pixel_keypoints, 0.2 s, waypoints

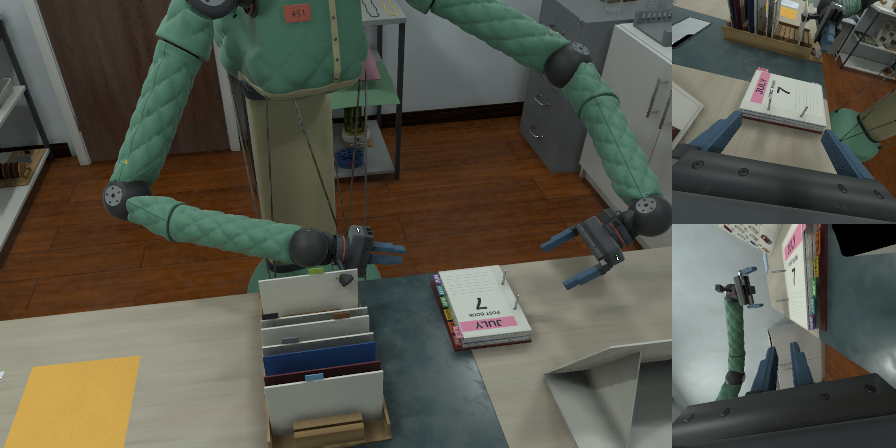R 142 70 1358, 97 9 20, -18 85 50, 18. L 483 89 1295, -82 51 27, -12 -61 78, 110. Base. Camera 1012, -3 -79 -62

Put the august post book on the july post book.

R497523473550517484544544483 L771518500
